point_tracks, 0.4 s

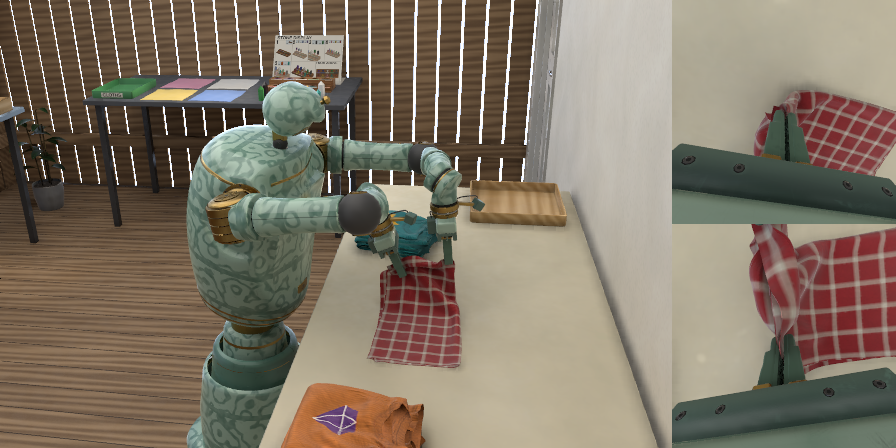R 168 121 1816, 42 86 30, -9 37 -93, 3. L 282 87 1776, 13 92 38, -10 39 -91, 2. Base. Camera 919, -3 -92 -40
0: (381.7, 230.4, 1.780)
1: (400.7, 268.4, 1.826)
2: (400.6, 272.2, 1.805)
10: (444.1, 213.5, 1.730)
11: (447.5, 259.5, 1.766)
12: (447.1, 255.7, 1.786)
base: (0.000, 0.000, 0.000)

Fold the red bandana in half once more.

0: (384.9, 232.8, 1.783)
1: (399.9, 271.6, 1.833)
2: (399.7, 276.0, 1.810)
10: (448.3, 224.3, 1.738)
11: (448.1, 269.8, 1.776)
12: (447.8, 266.1, 1.794)
